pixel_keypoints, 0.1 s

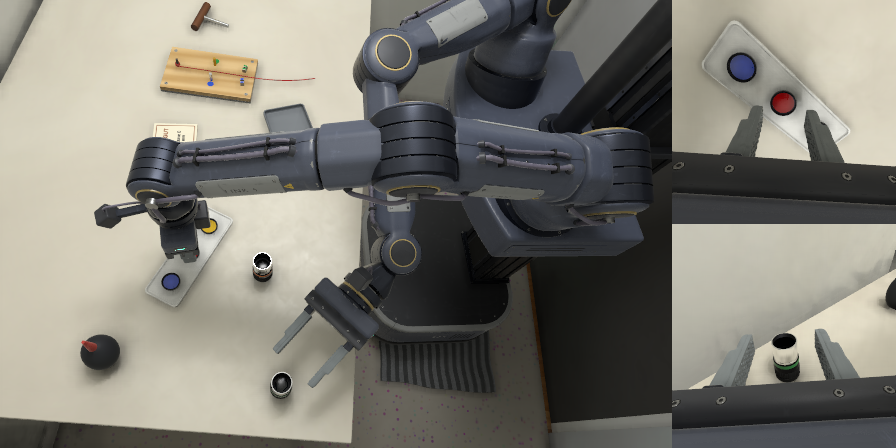R -56 206 681, -68 71 -20, -74 -64 20, 60. L -251 32 774, -13 43 89, -23 -89 40, 42. Camera 787, 13 -44 -89

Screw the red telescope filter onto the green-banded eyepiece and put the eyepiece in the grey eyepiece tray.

R507630514473747515435691514 L339484517350509514354557514
